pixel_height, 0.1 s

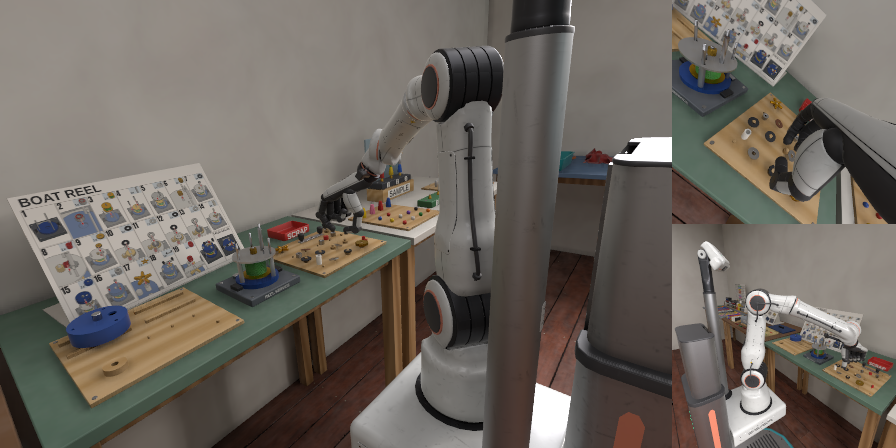R -15 353 1026, -6 100 2, -85 -6 53, 14, tips 25 41 154, 25 92 157, 9 62 105, -14 57 93, -30 55 85. Base. Camera 426, -2 30 95, 100 8 0

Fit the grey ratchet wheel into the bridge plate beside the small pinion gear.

R346239045501507499500t500500500i500500499m500500500r500500500l501500500 B500500500
